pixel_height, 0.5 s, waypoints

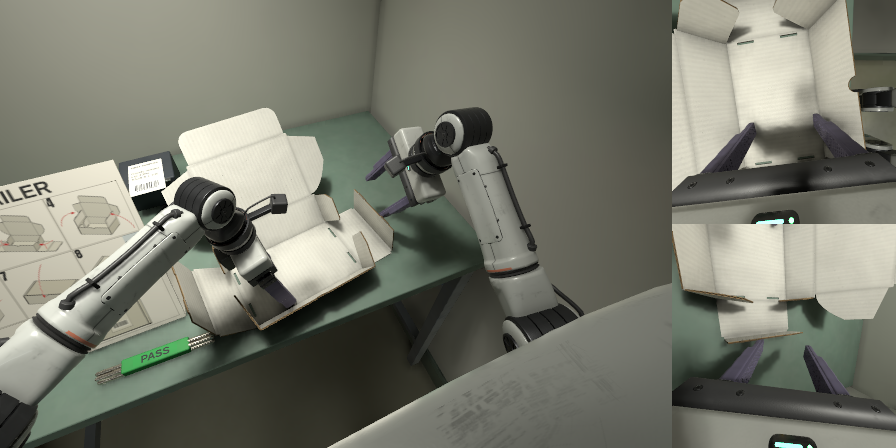R 91 488 495, -34 86 38, -29 -48 83, 75. L -121 565 335, 21 97 13, 53 0 -85, 106. Base. Head -24 50. Camera 582, 0 76 65, 100 0 0

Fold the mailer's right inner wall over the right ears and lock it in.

R360192122514486487501 L276281001501500501500 B500500500 E501500
